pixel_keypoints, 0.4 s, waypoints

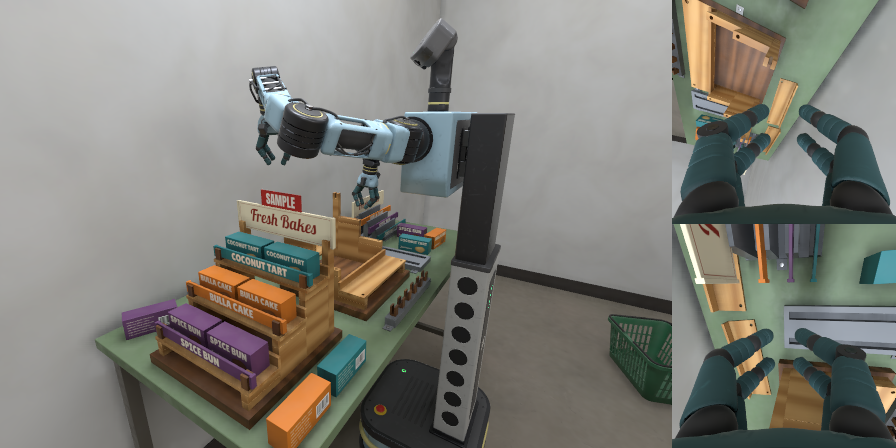R 119 -85 1422, -13 91 39, 82 31 -47, 21, tips 19 -18 130, 19 19 131, -19 19 131, -19 -19 131. L -176 -199 1018, 5 85 53, -98 -5 17, 30, tips 19 23 131, 19 -23 131, -19 -23 131, -19 23 131. Base. Camera 532, 0 -95 -31

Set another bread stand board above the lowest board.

R518415584508448585517455583t500500500i500500500m500500500r500500500 L435341500432401501450401499t500500500i500499500m500500500r500500500 B500500500
